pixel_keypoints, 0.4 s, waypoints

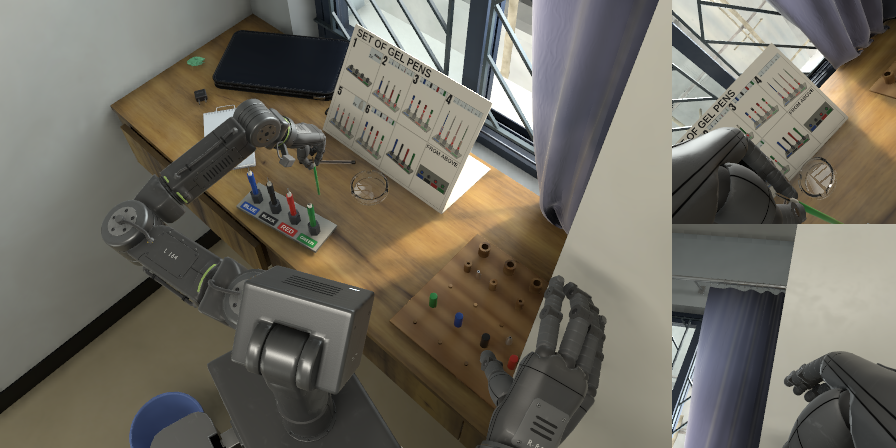R 165 90 563, 13 -50 85, 51 -70 -49, 81, tips 13 -10 103, 18 89 104, 3 90 105, -11 90 102, -24 88 86. L -46 -129 1343, 9 57 82, -79 53 -29, 0, tips 13 -30 105, 14 -45 106, 5 -36 61, -8 -34 54, -18 -33 49. Base. Camera 2165, -8 -57 -82

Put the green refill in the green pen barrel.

R705809500650701500724595500t500500500 L466355515467419514478408515t500498500i500502499m500500500r500500500l500500500 B500500500
